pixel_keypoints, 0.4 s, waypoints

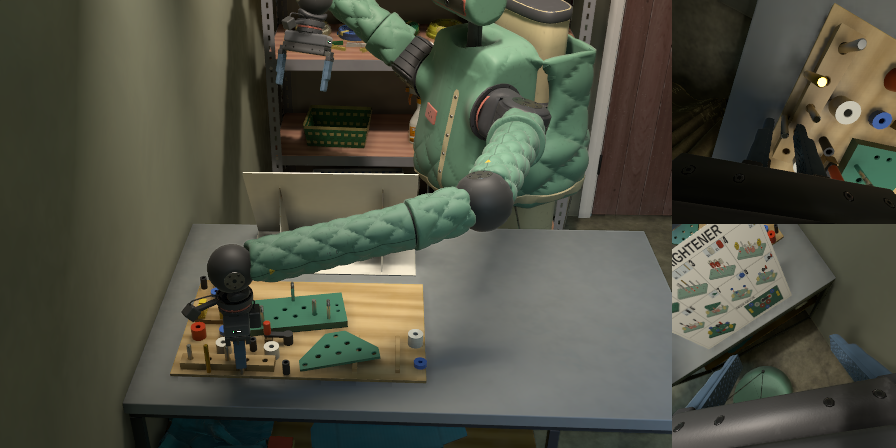R -85 -347 2092, -16 98 14, -91 -20 35, 110. L -185 257 1652, 2 85 53, -13 -52 84, 26. Base. Camera 1140, -2 -85 -53

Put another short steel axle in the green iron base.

R472215500 L399622500404690494405700507 B500500500
